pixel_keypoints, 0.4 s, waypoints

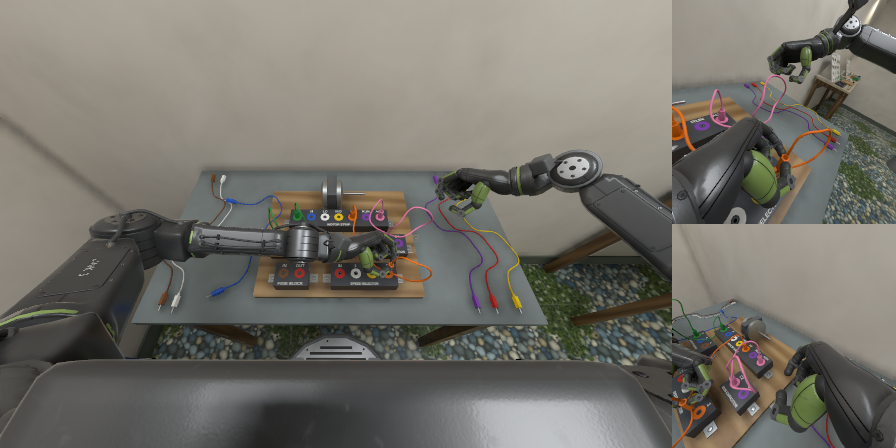R 259 -43 548, -54 66 53, -42 -75 51, 12, tips 17 28 107, 17 66 108, 7 43 74, -10 40 66, -21 39 59. L 132 101 529, 69 69 23, -56 70 -44, 2, tips 17 -34 107, 18 -57 109, 7 -45 62, -10 -44 55, -23 -42 51. Base. Head 0 56. Camera 583, 0 -56 -83

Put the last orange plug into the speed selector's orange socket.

R650413498609477503603467496t500500500i500499500m500500499r500500500l500500500 L523518502554580488557573482t502485492i503514492m500499499r500500500l500500500 E500499
